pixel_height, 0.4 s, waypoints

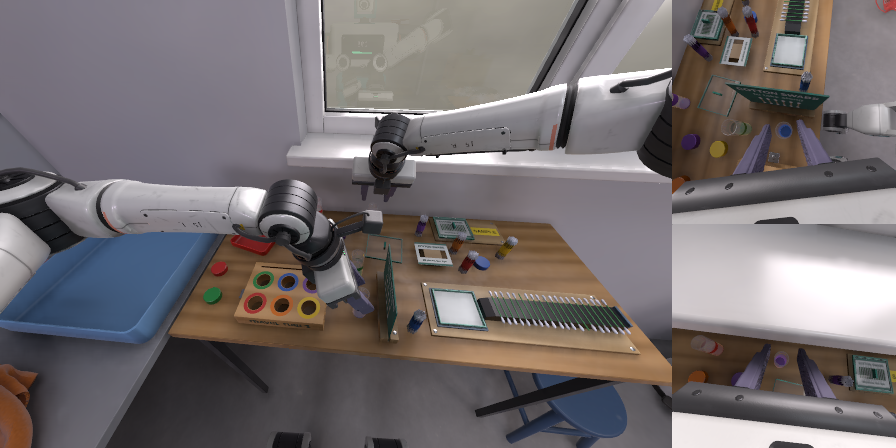R 109 378 500, 6 85 52, 99 0 -11, 49. L 51 410 221, 41 91 8, 20 0 -98, 48. Base. Camera 490, 0 70 72, 100 0 0

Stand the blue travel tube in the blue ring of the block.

R374195111 L360295071500500500479 B500500500
